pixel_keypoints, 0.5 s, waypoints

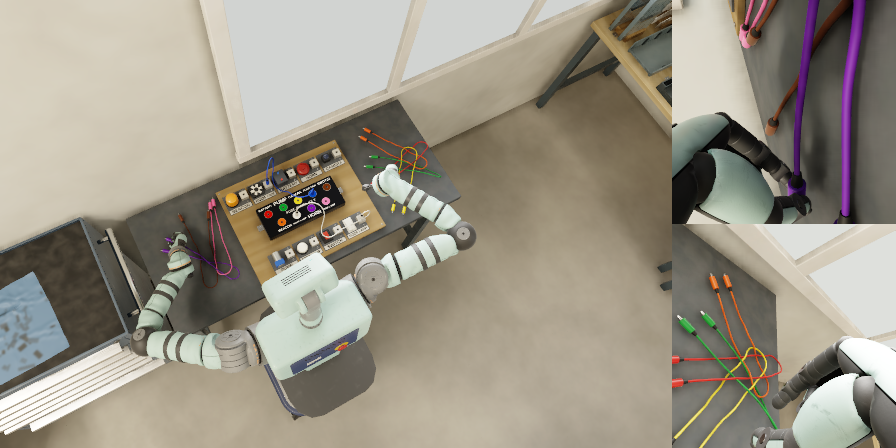R 202 -155 1808, 18 38 91, 20 -92 35, 11, tips 13 23 104, 13 56 105, 5 37 63. L -623 63 1899, -73 -4 68, -36 87 -34, 0, tips 13 -30 104, 13 -49 105, 6 -37 58. Base. Camera 2694, 7 -33 -94

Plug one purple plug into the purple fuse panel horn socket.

R552410500554438501555431499t500500500i500500500m500500500 L349520475332519477333516475t501491498i502510497m500500496 B500500500
